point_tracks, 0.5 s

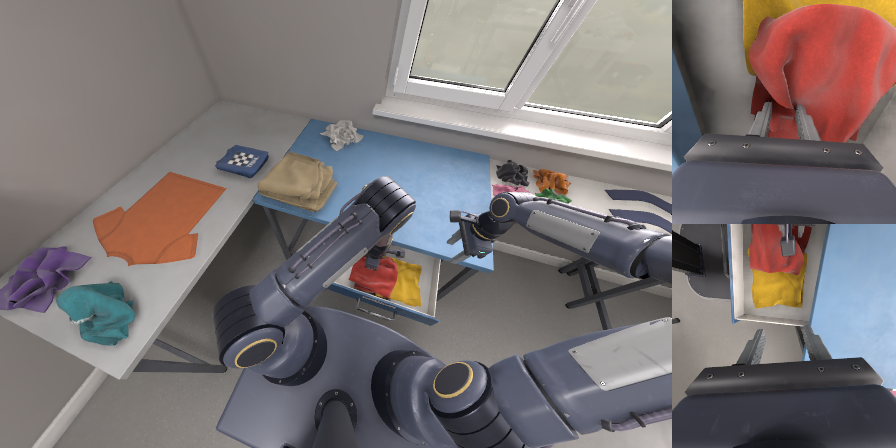R 358 81 684, -17 53 83, 15 -82 55, 55. L 147 158 924, 3 48 87, -32 83 -45, 34. Base. Camera 1555, 0 -56 -83
0: (479.9, 229.9, 0.584)
1: (453.9, 260.9, 0.663)
2: (450.5, 239.1, 0.705)
10: (374.4, 250.3, 0.819)
11: (369.1, 267.3, 0.912)
12: (372.3, 255.5, 0.936)
base: (0.000, 0.000, 0.000)

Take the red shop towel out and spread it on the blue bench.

0: (479.9, 229.8, 0.584)
1: (453.9, 260.9, 0.663)
2: (450.5, 239.1, 0.705)
10: (374.4, 250.4, 0.820)
11: (369.6, 265.3, 0.916)
12: (371.7, 257.5, 0.933)
